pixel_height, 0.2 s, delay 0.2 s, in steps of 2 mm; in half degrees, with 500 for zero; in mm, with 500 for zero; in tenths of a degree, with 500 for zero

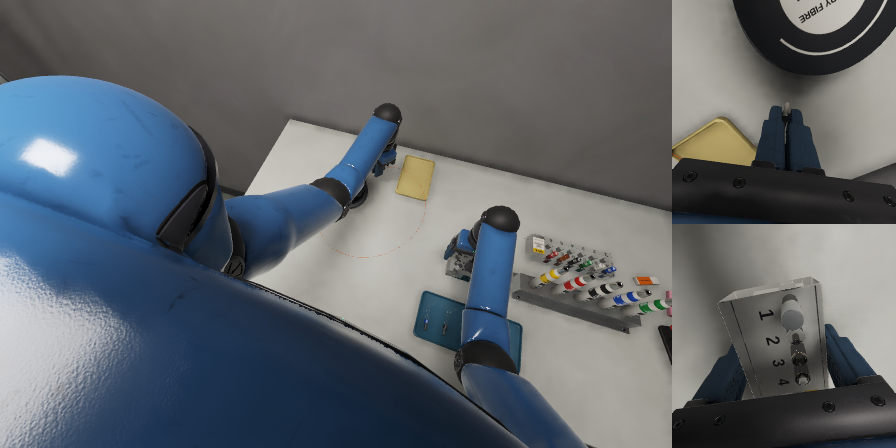R 372 786 314, 0 100 0, -94 0 34, 74. L 138 748 613, 1 100 2, -46 -1 89, 8. Base. Camera 1606, 0 88 48, 100 0 0

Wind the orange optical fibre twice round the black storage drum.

R461258410500500500490 L351156429502475499492 B500500500
